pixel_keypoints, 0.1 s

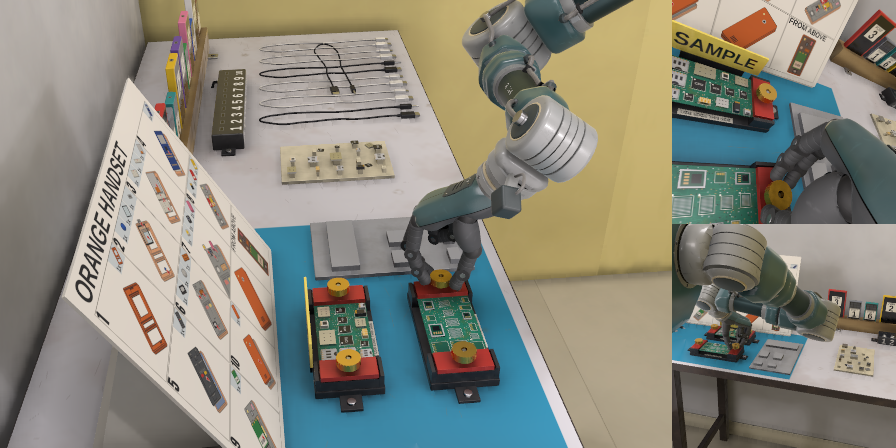R 126 62 954, 2 85 53, -91 -21 36, 21, tips 16 28 124, 23 63 125, 6 65 125, -10 43 56, -22 42 51. Base. Camera 616, -2 -84 -54

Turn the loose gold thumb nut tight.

R607447500622575507583574493t500496500i500504500m500504500r500500500l500500500 B500500500
